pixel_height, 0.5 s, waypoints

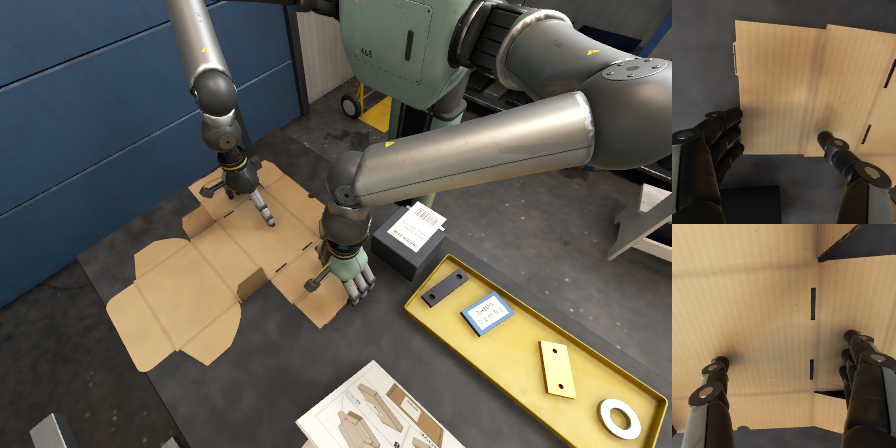R -247 614 494, 0 100 0, -70 0 71, 126, tips 0 -75 146, 23 74 146, 0 74 147, -23 74 147. L -20 609 285, -8 99 7, -70 -10 71, 88, tips 0 49 145, 23 -54 146, 0 -57 146, -23 -55 146. Base. Camera 632, -4 82 57, 100 5 0

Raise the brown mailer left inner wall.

R254207007501500500491t500501500i500496502m500496502r500495502 L337272022503501502481t500501500i500512501m500519501r500516501 B500500500
